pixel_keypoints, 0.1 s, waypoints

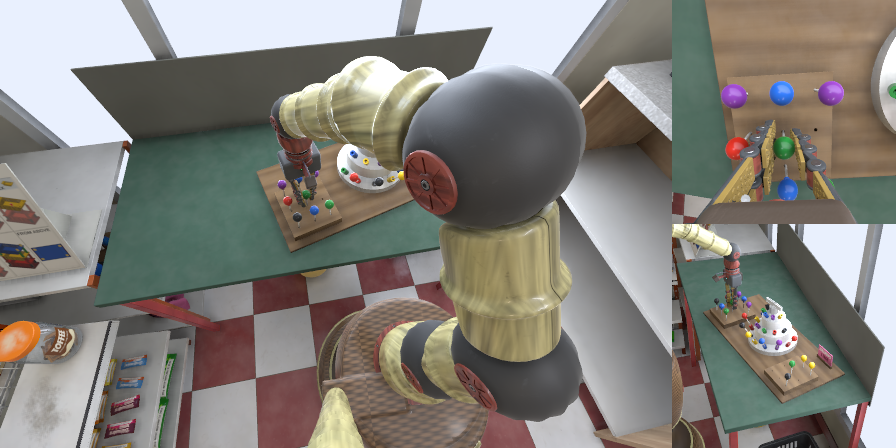R -87 -80 773, 0 46 89, 91 -37 20, 21. Camera 721, 0 -47 -88

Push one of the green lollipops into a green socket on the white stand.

R465414491463458493475451491
